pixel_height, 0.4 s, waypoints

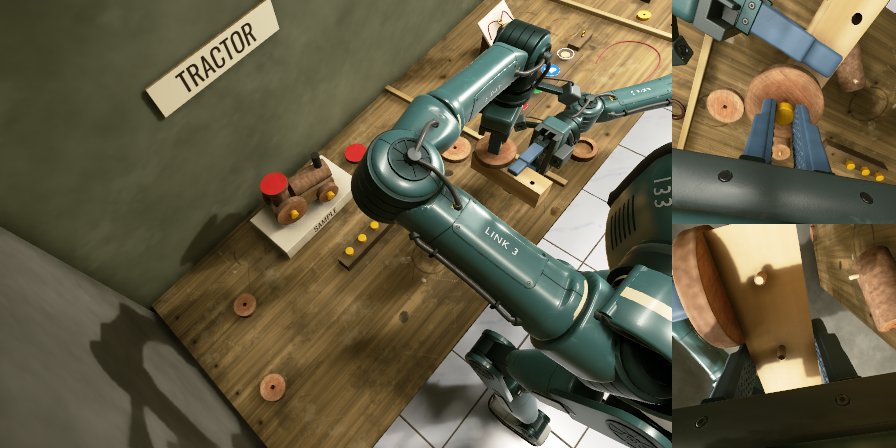R 229 690 459, -75 1 -67, 3 100 -1, 47. L 198 636 503, 2 100 1, -51 2 -86, 16. Base. Camera 827, -14 86 49, 99 16 0

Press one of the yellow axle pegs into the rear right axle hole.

R512176140501500502490 L496144184499500500484 B500500500
